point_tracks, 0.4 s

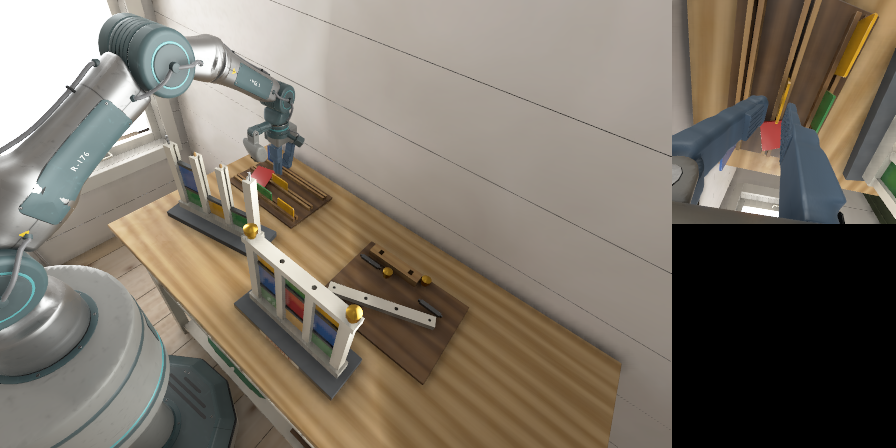R -185 -179 1045, -10 67 74, -64 52 -56, 22. Base. Camera 1500, 11 -67 -73
0: (277.2, 135.9, 0.957)
1: (282.9, 165.3, 1.057)
2: (273.4, 170.7, 1.034)
base: (0.000, 0.000, 0.000)

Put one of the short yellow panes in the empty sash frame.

0: (276.8, 137.0, 0.960)
1: (282.6, 166.2, 1.060)
2: (273.1, 171.6, 1.037)
